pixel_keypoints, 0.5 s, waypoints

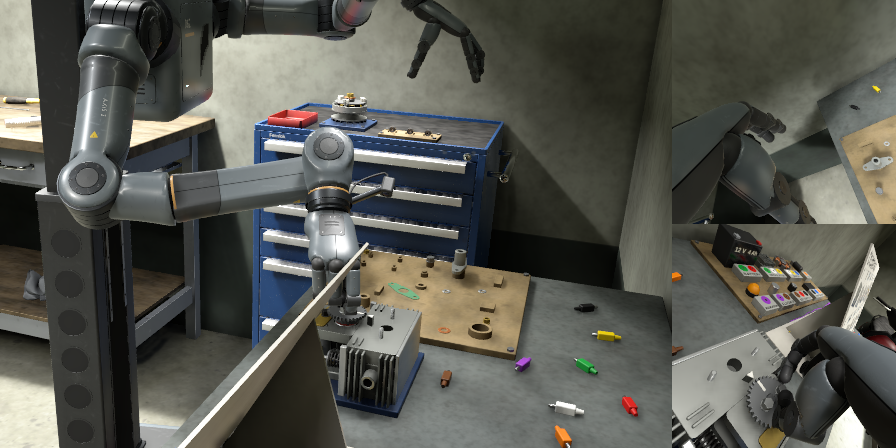R 8 119 1000, -1 96 26, 5 27 -96, 0, tips 17 34 107, 25 57 108, 6 44 65, -13 42 58. L 204 -283 1373, -4 95 32, -99 -7 7, 96, tips 17 13 122, 29 -106 123, 6 -107 125, -18 -107 121. Base. Camera 522, 4 -95 -32

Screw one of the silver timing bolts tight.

R506504494500625497514631502t500499500i500502500m500500502r500500501 L613176500 B500500500
